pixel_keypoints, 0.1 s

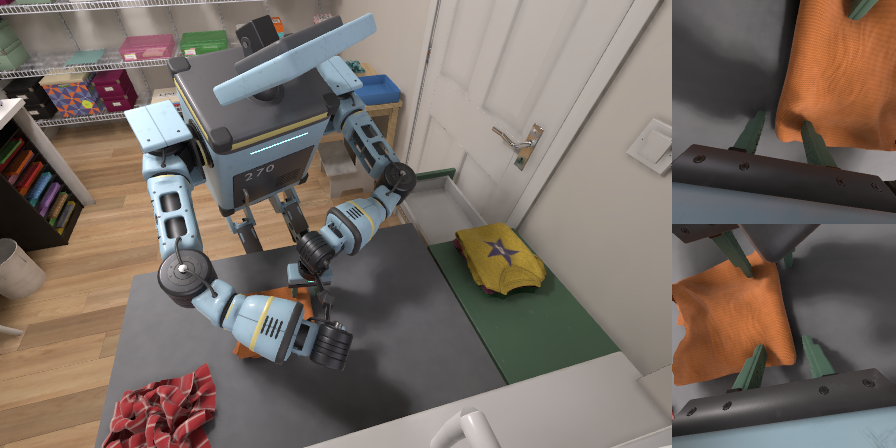R -59 283 792, -24 23 94, 96 -4 26, 50. L -87 192 881, -19 63 75, -96 3 -27, 50. Base. Camera 1553, 0 -69 -73

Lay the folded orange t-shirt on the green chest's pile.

R485673503 L474567502
